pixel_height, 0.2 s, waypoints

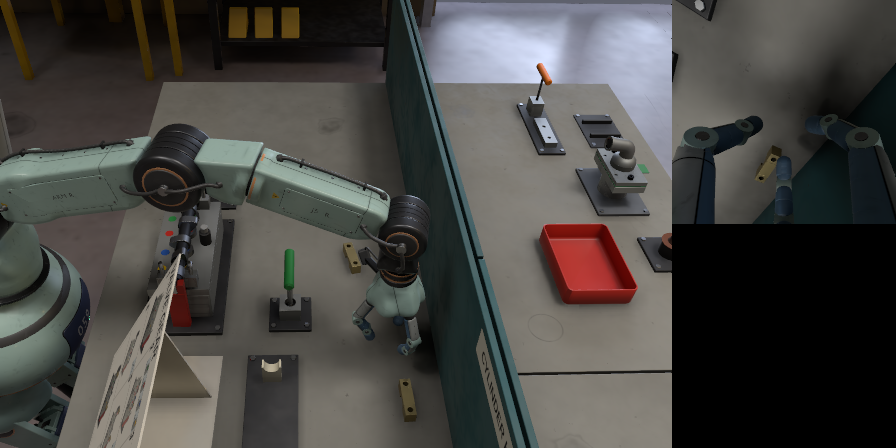R 121 907 702, 0 100 0, 100 0 6, 53, tips 0 -34 146, 29 17 147, -30 17 146. Base. Camera 977, 2 68 73, 100 -3 0

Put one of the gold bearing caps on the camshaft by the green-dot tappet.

R390332070500500500501t500501500i500500500m500500500 B500472500
